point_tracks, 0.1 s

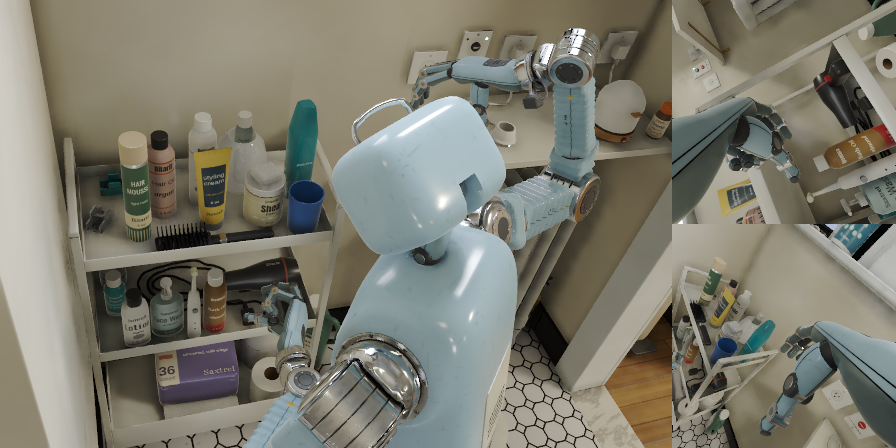R 202 -193 1242, -14 72 68, -80 -49 35, 108, tips 16 23 126, 25 155 127, 7 155 127, -11 156 122, -28 156 103. L -152 165 1397, -90 -23 37, -43 62 -66, 52, tips 16 -55 128, 25 -123 128, 6 -123 127, -9 -63 72, -20 -61 63. Camera 1749, 14 -71 -69
0: (466.6, 55.4, 1.160)
1: (479.9, 130.4, 1.220)
2: (418.2, 99.3, 1.264)
3: (0.016, 0.023, 0.126)
4: (0.025, 0.155, 0.127)
5: (0.007, 0.155, 0.127)
6: (-0.011, 0.156, 0.122)
7: (-0.028, 0.156, 0.103)
10: (312.2, 322.4, 1.352)
11: (250.0, 317.9, 1.374)
12: (268.1, 293.0, 1.421)
13: (0.016, -0.055, 0.128)
14: (0.025, -0.123, 0.128)
15: (0.006, -0.123, 0.127)
16: (-0.009, -0.063, 0.072)
17: (-0.020, -0.061, 0.063)

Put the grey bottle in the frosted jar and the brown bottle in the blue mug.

0: (466.7, 55.4, 1.160)
1: (480.0, 130.5, 1.220)
2: (418.3, 99.4, 1.264)
10: (310.7, 327.5, 1.379)
11: (248.6, 323.4, 1.391)
12: (265.0, 298.9, 1.441)
15: (0.006, -0.124, 0.127)
16: (-0.010, -0.063, 0.071)
